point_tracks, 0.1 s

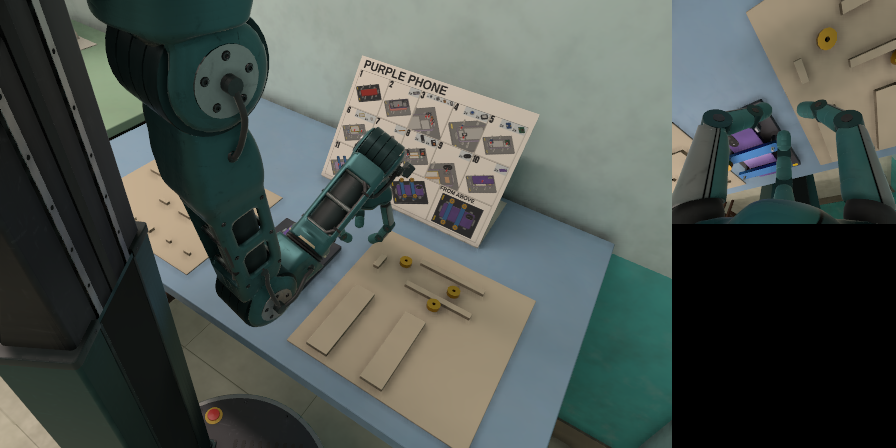R 48 14 918, -7 72 69, 1 69 -72, 36, tips 0 -25 152, 23 13 153, -23 14 153. Base. Camera 719, 6 -73 -68
0: (366.1, 181.9, 0.836)
1: (358.6, 220.2, 0.938)
2: (360.0, 240.2, 0.898)
3: (0.000, -0.025, 0.152)
4: (0.023, 0.013, 0.153)
5: (-0.023, 0.014, 0.153)
base: (0.000, 0.000, 0.000)

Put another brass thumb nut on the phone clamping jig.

0: (398.7, 185.9, 0.837)
1: (389.6, 224.2, 0.939)
2: (389.7, 244.0, 0.899)
5: (-0.023, 0.013, 0.153)
